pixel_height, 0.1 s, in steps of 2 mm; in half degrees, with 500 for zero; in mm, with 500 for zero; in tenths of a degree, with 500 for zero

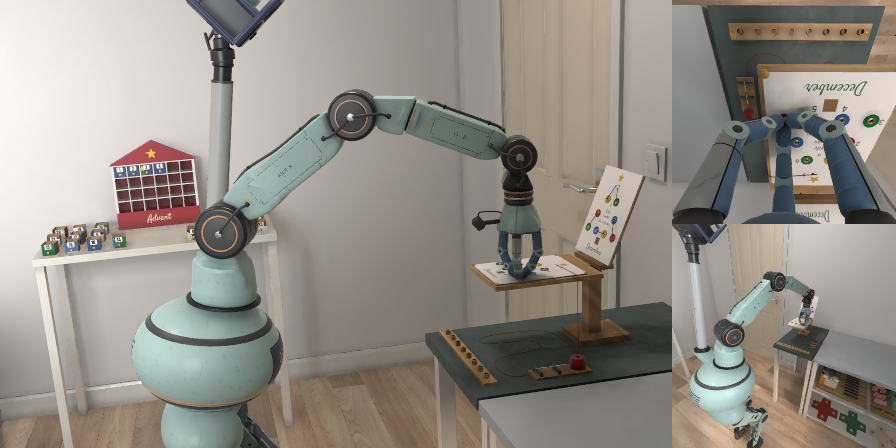R 354 522 1608, -1 100 0, 34 0 94, 4, tips 0 -9 146, 10 5 146, -8 5 146. Base. Camera 1517, -2 24 97, 100 7 0

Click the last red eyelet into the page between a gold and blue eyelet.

R518270498500500500519t500489500i507505500m491505500 B500500500
